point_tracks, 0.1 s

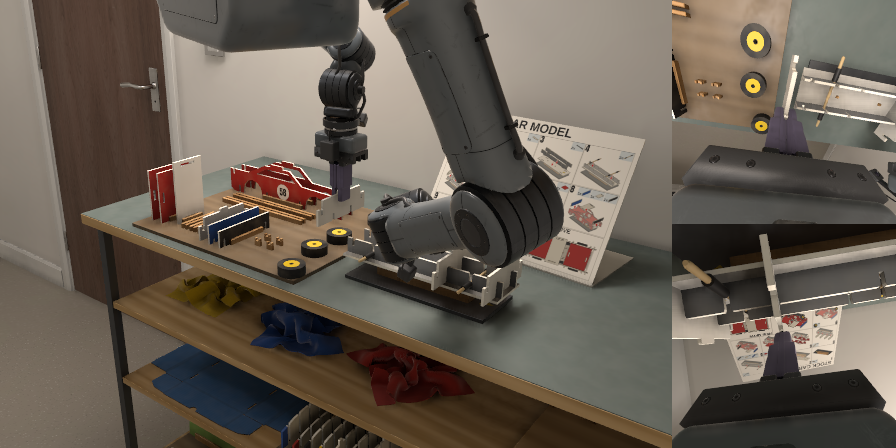R 216 26 1278, 48 19 86, -83 -20 51, 0. L 10 -60 1398, 0 93 36, 79 22 -58, 4. Base. Camera 610, 0 -93 -37
0: (430.6, 224.6, 1.175)
1: (459.8, 238.5, 1.272)
2: (449.6, 236.1, 1.283)
10: (340.0, 133.2, 1.354)
11: (344.9, 193.8, 1.391)
12: (335.1, 191.4, 1.405)
base: (0.000, 0.000, 0.000)

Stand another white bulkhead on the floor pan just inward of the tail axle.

0: (430.2, 226.7, 1.175)
1: (459.3, 241.3, 1.272)
2: (448.8, 238.9, 1.283)
10: (364.2, 136.1, 1.326)
11: (367.6, 197.7, 1.364)
12: (359.1, 195.6, 1.375)
